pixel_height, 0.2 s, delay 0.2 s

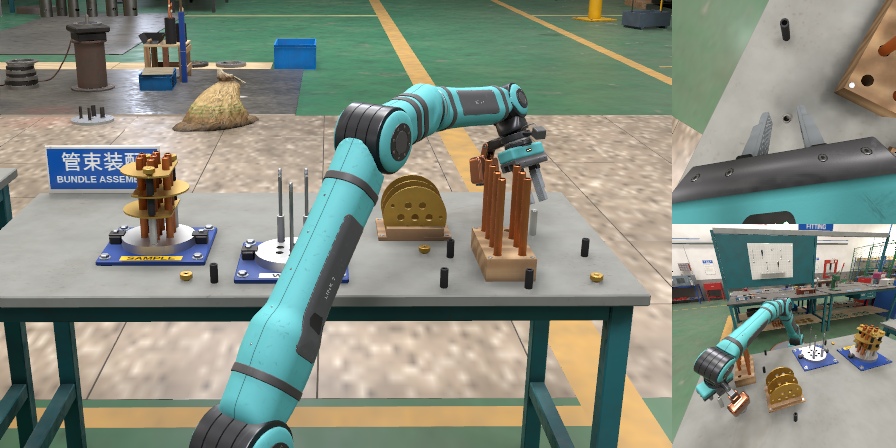R 455 590 1938, 30 88 -36, -76 0 -65, 36. Base. Camera 680, 0 32 95, 100 0 0

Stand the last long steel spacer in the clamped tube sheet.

R533213051 B500500500
